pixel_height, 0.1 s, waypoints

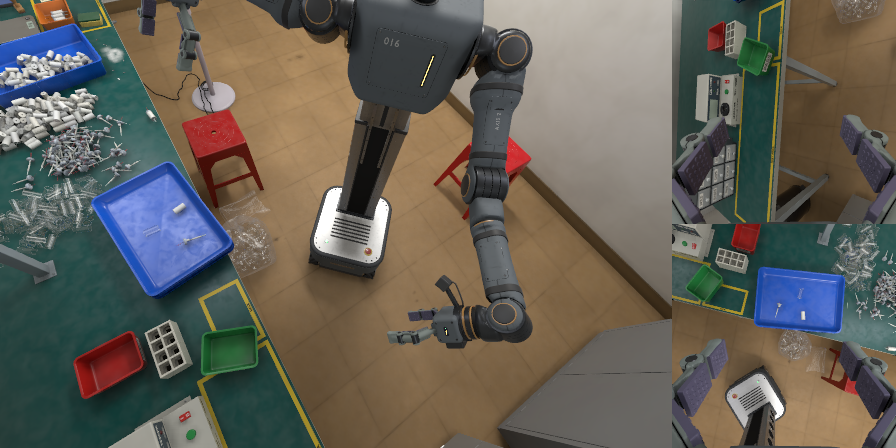R -277 387 533, -37 88 -31, -70 -4 71, 106. L 212 725 113, -72 69 5, 62 61 49, 106. Camera 1038, 8 89 45, 100 -9 0

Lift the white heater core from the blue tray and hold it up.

R164051651500500500500 L358309296495520505500
